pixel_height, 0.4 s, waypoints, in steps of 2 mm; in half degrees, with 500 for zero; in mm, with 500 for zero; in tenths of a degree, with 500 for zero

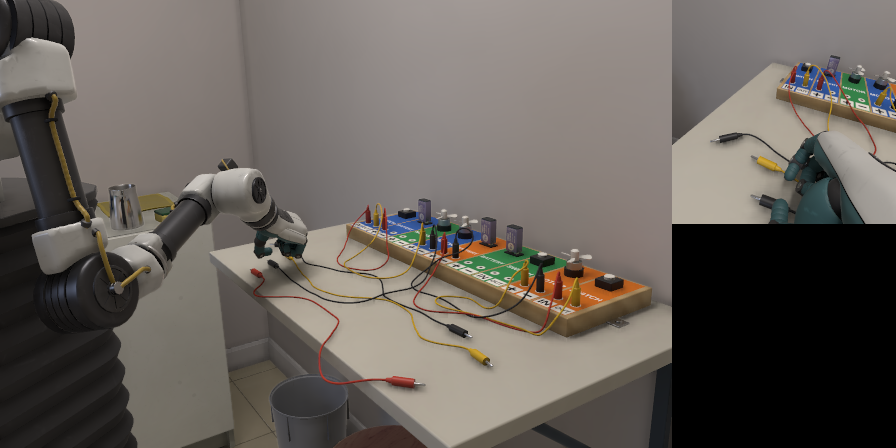R -135 375 1108, -26 87 42, 85 0 52, 11, tips 18 29 106, 17 66 108, 7 44 74, -10 40 66, -21 39 59. Base. Camera 1261, -1 28 96, 100 5 0

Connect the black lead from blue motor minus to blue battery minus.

R273262434500500500492t500508497i501492497m500500498r500501498l500500498 B500500500
